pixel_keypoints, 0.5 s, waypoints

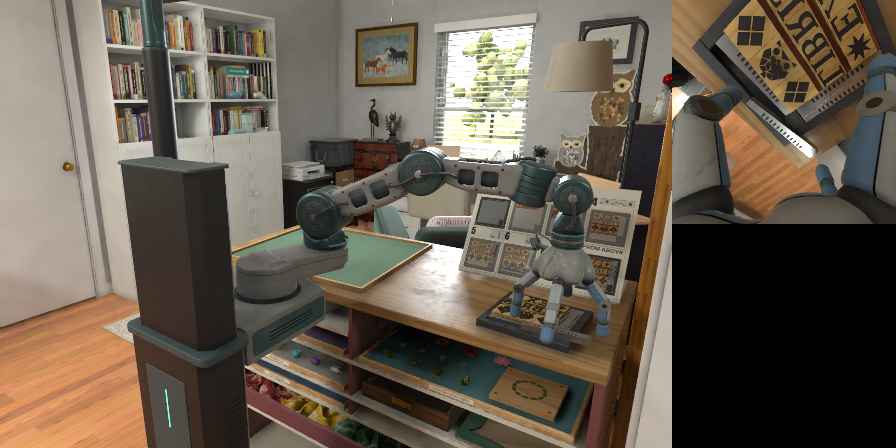R 454 196 956, 1 97 26, 83 13 -54, 144, tips 0 -82 158, 124 0 138, 0 82 157, -124 0 138. Base. Camera 500, -1 -97 -26

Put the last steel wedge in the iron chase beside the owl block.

R724571505678638503761668507t500505500i500500500m500495500r500500500 B500500500
